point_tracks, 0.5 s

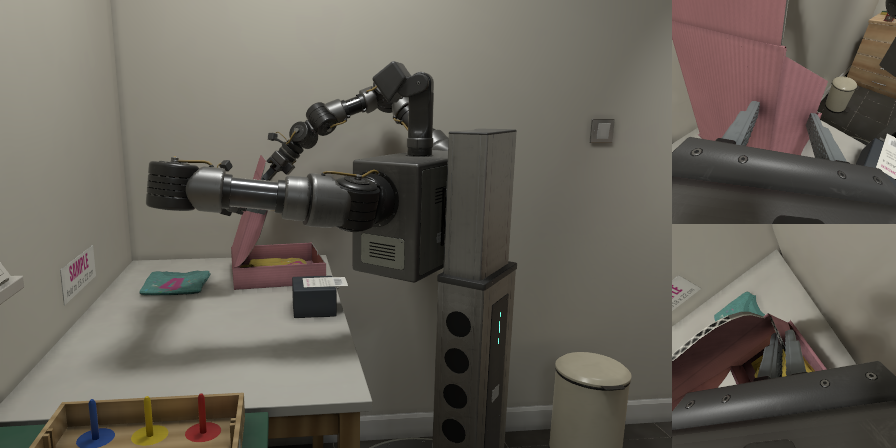R -242 -134 1845, -67 72 19, 20 -7 98, 6. L -233 -52 1614, 64 19 74, 65 38 -66, 63. Base. Camera 534, 0 -98 -21
0: (285.1, 154.9, 1.822)
1: (260.0, 182.1, 1.832)
2: (262.7, 182.1, 1.858)
10: (220.6, 195.4, 1.525)
11: (262.0, 210.1, 1.586)
12: (246.0, 199.7, 1.641)
base: (0.000, 0.000, 0.000)

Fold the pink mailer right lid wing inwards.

0: (284.4, 153.7, 1.828)
1: (260.3, 181.9, 1.834)
2: (262.6, 181.7, 1.861)
10: (224.4, 187.4, 1.516)
11: (266.7, 198.2, 1.581)
12: (248.9, 189.7, 1.633)
